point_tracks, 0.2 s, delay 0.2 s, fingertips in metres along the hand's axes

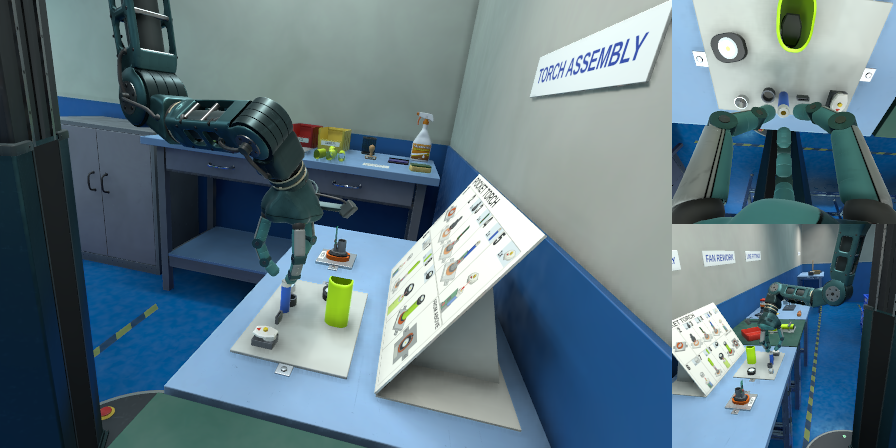R -83 77 617, -11 94 31, -59 19 -78, 26, tips 0 -21 152, 19 11 153, -19 11 153. Base. Camera 361, 11 -94 -31
0: (291.3, 200.1, 0.580)
1: (295.3, 264.4, 0.635)
2: (276.5, 272.1, 0.599)
3 thumb: (0.000, -0.021, 0.152)
4 index: (0.019, 0.011, 0.153)
5 middle: (-0.019, 0.011, 0.153)
base: (0.000, 0.000, 0.000)

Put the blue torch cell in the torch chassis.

0: (290.5, 211.0, 0.586)
1: (294.6, 273.7, 0.642)
2: (275.8, 281.9, 0.605)
